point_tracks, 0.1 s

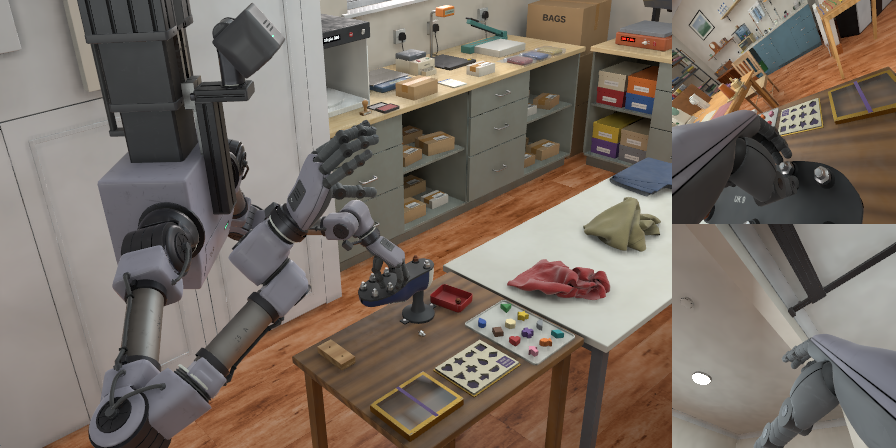R 48 -94 1050, 94 -27 19, -9 -76 -65, 96, tips 15 -12 123, 26 105 124, 5 106 125, -16 106 122, -40 102 103. L 150 172 1915, 6 89 46, -92 -13 37, 24, tips 15 -27 124, 22 -66 125, 5 -66 125, -11 -40 66, -27 -38 59. Base. Camera 1232, -7 -89 -46
0: (291.2, 182.1, 1.027)
1: (368.4, 191.3, 1.087)
2: (363.9, 129.4, 1.012)
3: (0.015, -0.012, 0.123)
4: (0.026, 0.105, 0.124)
5: (0.005, 0.106, 0.125)
6: (-0.016, 0.106, 0.122)
7: (-0.040, 0.102, 0.103)
10: (387.7, 247.0, 1.860)
11: (381.1, 283.2, 1.924)
12: (396.2, 285.9, 1.907)
13: (0.015, -0.027, 0.124)
14: (0.022, -0.066, 0.125)
15: (0.005, -0.066, 0.125)
16: (-0.011, -0.040, 0.066)
17: (-0.027, -0.038, 0.059)
base: (0.000, 0.000, 0.000)

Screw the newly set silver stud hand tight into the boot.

0: (291.3, 182.1, 1.027)
1: (368.6, 191.2, 1.087)
2: (364.0, 129.4, 1.012)
10: (388.1, 247.0, 1.859)
11: (381.4, 285.5, 1.912)
12: (397.1, 283.4, 1.916)
14: (0.023, -0.066, 0.125)
15: (0.005, -0.067, 0.125)
